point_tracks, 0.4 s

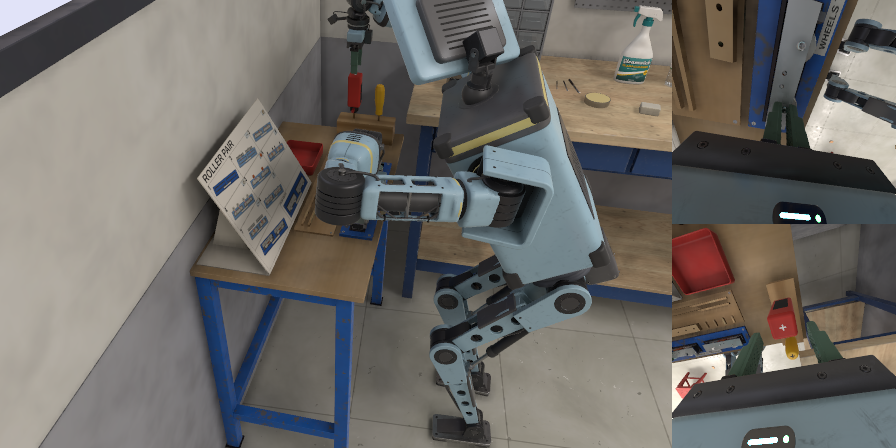R 64 -505 1799, -2 79 61, 20 -60 78, 62. L 72 -33 1528, -1 79 61, 98 13 -16, 8. Base. Camera 951, 1 -79 -61
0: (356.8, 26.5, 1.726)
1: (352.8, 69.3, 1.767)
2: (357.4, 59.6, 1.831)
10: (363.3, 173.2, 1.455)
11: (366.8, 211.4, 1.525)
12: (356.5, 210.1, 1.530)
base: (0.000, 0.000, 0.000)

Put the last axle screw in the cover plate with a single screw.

0: (356.9, 26.5, 1.725)
1: (352.9, 69.3, 1.767)
2: (357.4, 59.6, 1.831)
10: (363.5, 173.2, 1.455)
11: (369.6, 211.9, 1.524)
12: (353.9, 209.8, 1.531)
